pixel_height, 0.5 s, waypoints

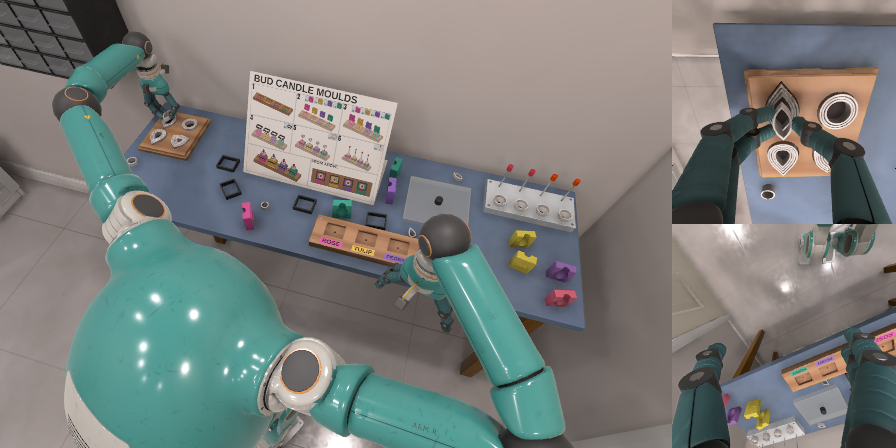R 171 718 301, 0 100 0, -76 0 64, 126, tips 0 -75 146, 12 74 147, -12 74 147. L -521 876 1003, 1 100 0, 95 -1 -31, 16, tips 0 16 146, 12 -17 146, -12 -16 147. Base. Camera 929, 2 83 56, 100 -3 0

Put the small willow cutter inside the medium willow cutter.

R413301211 L167113049500500500486t500491497i500504499m500509497 B500500500
